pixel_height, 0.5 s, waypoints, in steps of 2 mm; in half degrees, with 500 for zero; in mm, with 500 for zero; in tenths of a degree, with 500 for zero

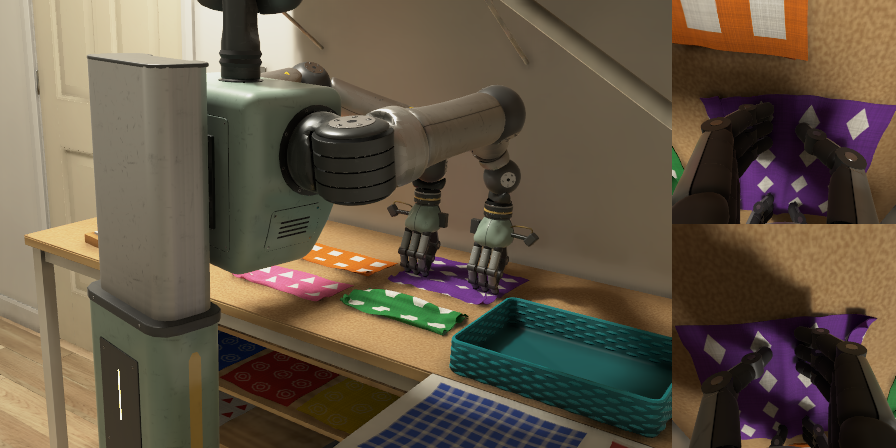R 349 574 1546, -3 100 -2, -61 -3 -79, 25, tips 0 -23 145, 23 20 147, 0 20 147, -23 21 146. L 211 574 1642, -2 100 -3, 61 4 79, 26, tips 0 23 145, 23 -20 146, 0 -20 147, -23 -20 147. Base. Camera 1373, 1 28 96, 100 -3 0

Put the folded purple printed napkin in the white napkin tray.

R489282398499500500488t500502500i500491500m500491500r500491500 L421265399500500500484t500492500i500508500m500510500r500509500 B500500500
